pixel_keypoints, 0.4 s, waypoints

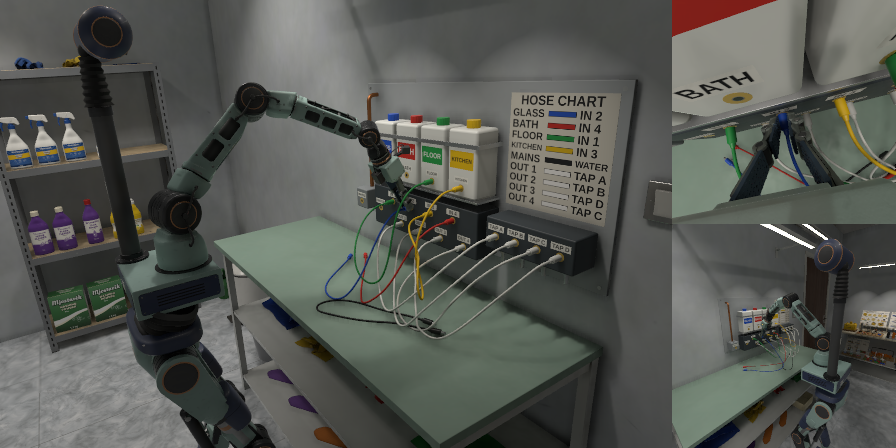R 229 -66 1519, 47 72 51, 52 24 -82, 14. Base. Camera 700, -6 -95 -32

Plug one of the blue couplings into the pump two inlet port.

R552426499563466502572470497 B500500500
